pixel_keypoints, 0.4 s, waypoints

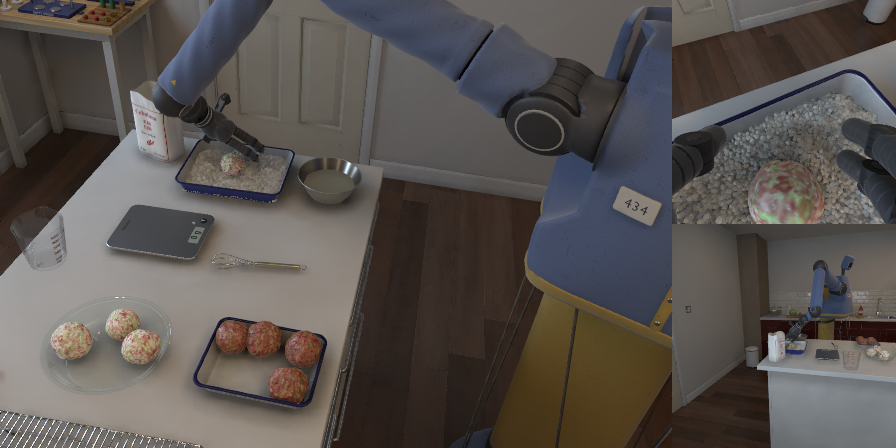R -265 -221 1706, 37 26 89, 78 43 -45, 98, tips 0 -61 176, 15 59 178, -15 59 178. Base. Camera 1890, 6 -78 -62

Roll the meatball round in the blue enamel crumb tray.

R376368501388369502421393499t500500501i500500500m500500500 B500500500
